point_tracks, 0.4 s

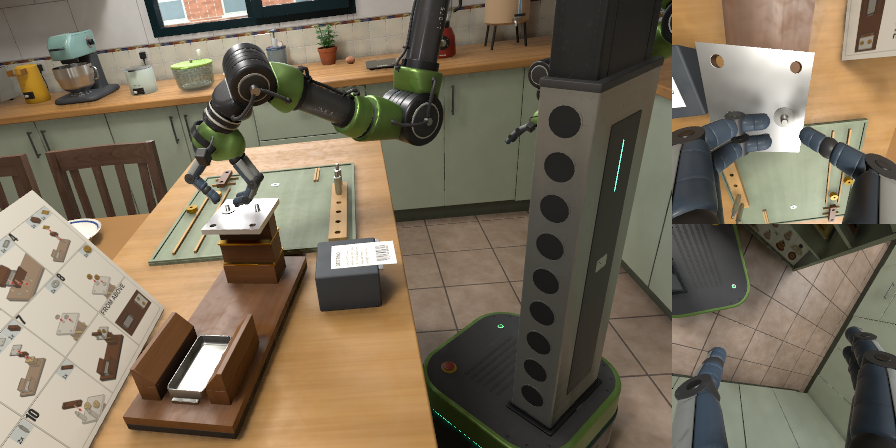R 567 -206 1368, -14 65 74, -57 -67 48, 126, tips 0 -75 146, 12 74 147, -12 74 147. L -193 -38 848, 5 89 46, -98 -5 20, 27, tips 0 24 130, 12 -22 131, -12 -19 130. Base. Camera 1386, -11 -87 -47
0: (549.2, 118.4, 1.279)
1: (549.4, 167.5, 1.333)
2: (510.9, 137.7, 1.404)
3: (0.000, -0.075, 0.146)
4: (0.012, 0.074, 0.147)
5: (-0.012, 0.074, 0.147)
10: (216.8, 137.7, 0.793)
11: (215.6, 201.7, 0.853)
12: (240.1, 202.7, 0.843)
13: (0.000, 0.024, 0.130)
14: (0.012, -0.022, 0.131)
15: (-0.012, -0.019, 0.130)
base: (0.000, 0.000, 0.000)

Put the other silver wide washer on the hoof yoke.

0: (549.3, 118.4, 1.279)
1: (549.5, 167.6, 1.333)
2: (511.0, 137.7, 1.404)
10: (224.9, 112.0, 0.864)
11: (226.7, 170.5, 0.934)
12: (244.8, 174.4, 0.910)
13: (0.000, 0.024, 0.129)
14: (0.012, -0.023, 0.131)
15: (-0.012, -0.021, 0.130)
